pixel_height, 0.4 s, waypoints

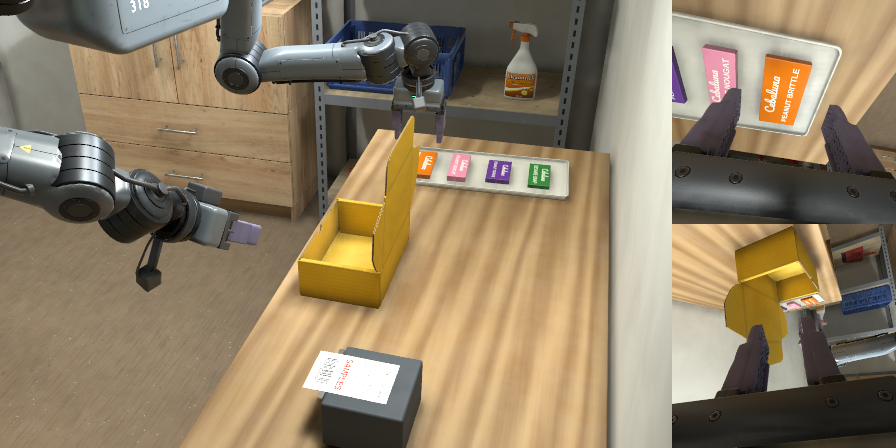R -147 554 901, 46 58 67, -83 1 56, 33. L 159 676 1474, 6 98 20, -97 0 26, 77. Base. Camera 784, -1 52 85, 100 2 0

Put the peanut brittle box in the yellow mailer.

R239229229 L420152040500499500500 B500500500
